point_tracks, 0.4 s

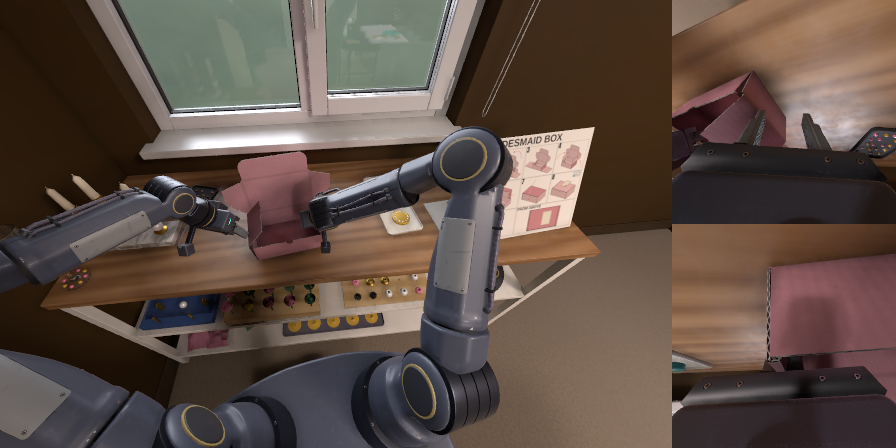R -60 -17 796, -16 4 99, -97 19 -16, 7. L -282 23 688, 18 34 92, -96 -15 24, 52. Base. Head -14 50. Camera 624, 0 -64 -77
0: (320.1, 215.0, 0.677)
1: (320.5, 216.8, 0.798)
2: (312.4, 218.4, 0.794)
10: (204.7, 215.5, 0.577)
11: (222.4, 229.2, 0.697)
12: (244.7, 233.4, 0.679)
base: (0.000, 0.000, 0.000)
head: (-0.243, 0.874)

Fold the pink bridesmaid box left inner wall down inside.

0: (320.7, 217.9, 0.685)
1: (320.9, 218.3, 0.805)
2: (312.6, 219.9, 0.801)
10: (213.8, 220.0, 0.570)
11: (228.7, 232.6, 0.689)
12: (253.1, 229.9, 0.680)
